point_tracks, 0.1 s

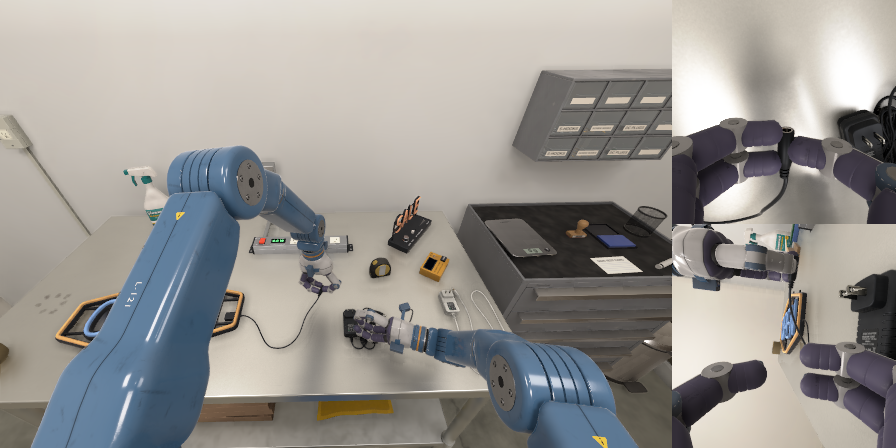R 48 249 706, -93 -15 33, 14 68 72, 22, tips 0 -20 130, 12 18 131, -12 18 131. L -42 197 803, 11 80 58, 94 11 -34, 3, tips 0 11 129, 12 -9 130, -12 -9 130. Camera 1597, -1 -79 -61
0: (400.2, 332.3, 0.666)
1: (352.8, 315.5, 0.691)
2: (354.2, 322.4, 0.720)
3: (0.000, -0.020, 0.130)
4: (0.012, 0.018, 0.131)
5: (-0.012, 0.018, 0.131)
10: (314.4, 260.1, 0.733)
11: (324.5, 290.3, 0.799)
12: (317.3, 288.8, 0.807)
13: (0.000, 0.011, 0.129)
14: (0.012, -0.009, 0.130)
15: (-0.012, -0.009, 0.130)

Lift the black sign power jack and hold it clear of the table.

0: (396.9, 334.8, 0.668)
1: (350.5, 315.6, 0.695)
2: (351.3, 323.5, 0.722)
10: (324.0, 264.8, 0.710)
11: (334.1, 295.6, 0.776)
12: (327.5, 294.5, 0.782)
13: (0.000, -0.003, 0.118)
14: (0.012, 0.004, 0.122)
15: (-0.012, 0.004, 0.122)
